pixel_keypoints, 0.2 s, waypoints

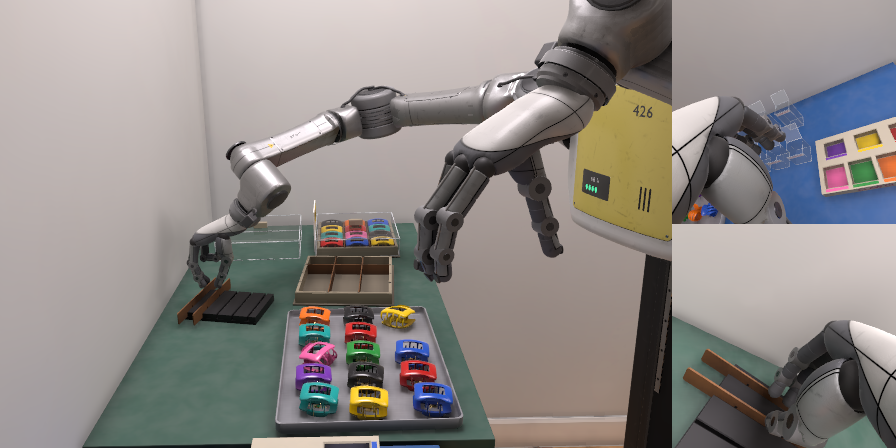R -254 114 1365, -6 95 31, -98 -12 18, 13, tips 16 36 134, 26 65 135, 7 65 135, -11 43 72. L 137 23 599, 2 96 29, 94 -12 32, 104, tips 9 10 133, 25 -112 135, 7 -113 135, -11 -113 131. Base. Camera 566, -2 -96 -29

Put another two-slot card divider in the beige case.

R375505502382589502370586501t500500500i500499500r500500499 L658337500 B500500500
